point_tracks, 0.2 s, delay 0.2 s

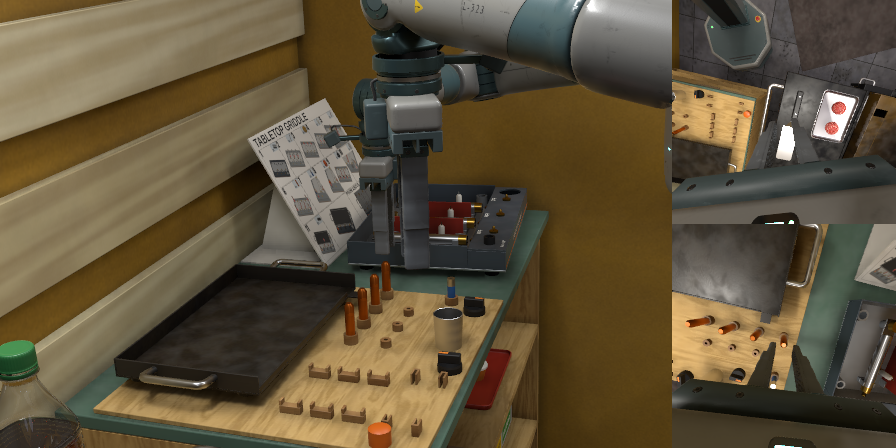R 87 35 1666, 6 95 31, 28 -31 91, 30. L 81 27 963, 6 95 31, 3 30 -95, 28. Base. Camera 1528, -6 -95 -31
0: (380.8, 177.6, 1.629)
1: (380.6, 247.2, 1.644)
2: (387.1, 237.9, 1.689)
10: (409.9, 135.6, 0.926)
11: (416.5, 257.5, 0.940)
12: (411.5, 242.2, 0.986)
base: (0.000, 0.000, 0.000)

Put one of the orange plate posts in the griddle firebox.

0: (381.3, 190.8, 1.636)
1: (381.1, 260.0, 1.651)
2: (387.6, 250.4, 1.696)
10: (410.0, 135.5, 0.927)
11: (416.5, 257.4, 0.941)
12: (411.6, 242.1, 0.986)
